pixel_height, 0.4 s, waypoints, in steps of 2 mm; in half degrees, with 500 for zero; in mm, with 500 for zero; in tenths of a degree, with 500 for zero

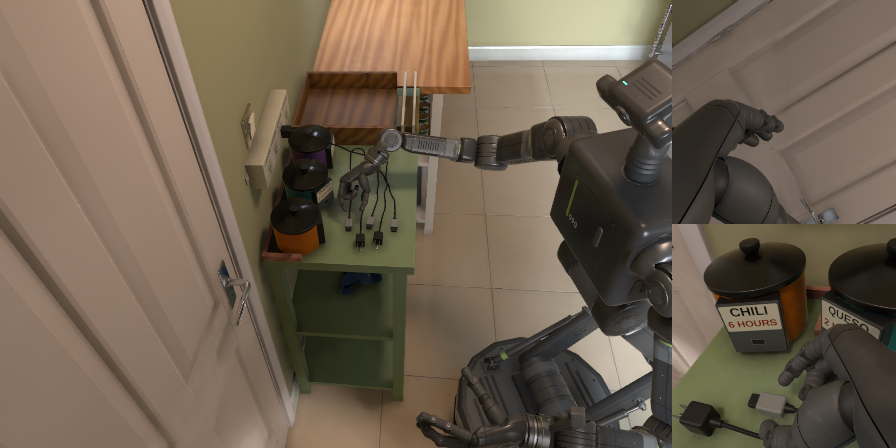R -36 1151 1126, -5 72 -69, -100 0 7, 21, tips 15 22 124, 15 71 125, 6 43 74, -10 40 66, -21 39 59. L 124 915 428, -69 -16 70, 71 2 70, 96, tips 15 12 123, 21 -106 124, 4 -106 125, -13 -107 122, -28 -104 102. Base. Camera 2056, -5 73 68, 100 7 0

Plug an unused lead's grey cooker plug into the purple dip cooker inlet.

R348219433500498500501t500500500i500500500m499500500r500500500l500500500 L446395571500500500500
